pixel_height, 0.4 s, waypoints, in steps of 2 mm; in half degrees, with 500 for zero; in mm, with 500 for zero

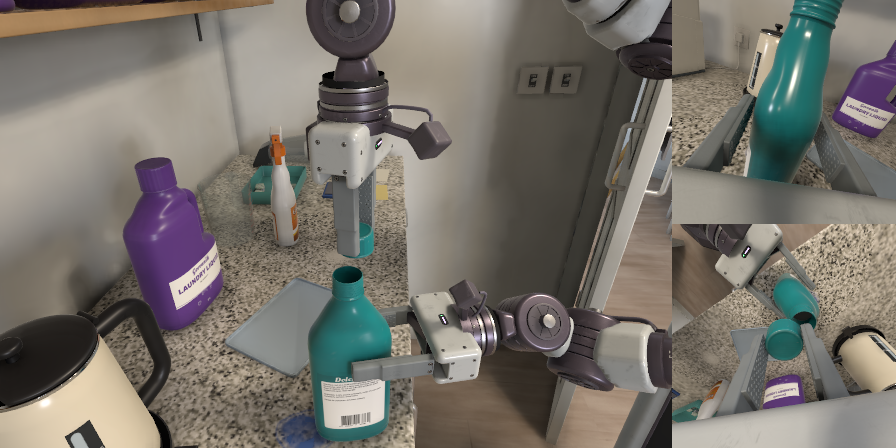R 13 241 391, 0 100 0, -39 0 -92, 38. L 4 375 368, -99 1 -13, -13 0 99, 67. Camera 1426, -2 49 87, 100 4 0

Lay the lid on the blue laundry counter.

R384203593500500499462 L350346525500500500524
